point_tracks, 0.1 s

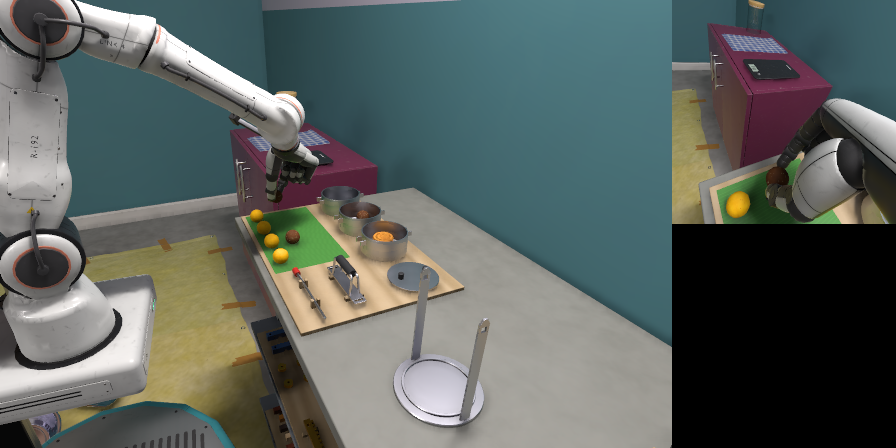R -159 -90 1101, -30 76 57, 38 -45 81, 13, tips 21 41 177, 22 87 178, 10 63 91, -14 59 82, -31 59 74. Base. Camera 508, 0 -89 -45
0: (286.4, 150.9, 1.033)
1: (272.9, 191.9, 1.088)
2: (279.0, 187.1, 1.115)
3: (0.021, 0.041, 0.177)
4: (0.022, 0.087, 0.178)
5: (0.010, 0.063, 0.091)
6: (-0.014, 0.059, 0.082)
7: (-0.031, 0.059, 0.074)
base: (0.000, 0.000, 0.000)

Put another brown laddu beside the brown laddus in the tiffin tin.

0: (299.9, 144.9, 1.017)
1: (286.5, 185.8, 1.077)
2: (290.0, 183.0, 1.093)
3: (0.022, 0.047, 0.176)
4: (0.023, 0.081, 0.177)
5: (0.010, 0.063, 0.092)
6: (-0.015, 0.060, 0.082)
7: (-0.030, 0.058, 0.075)
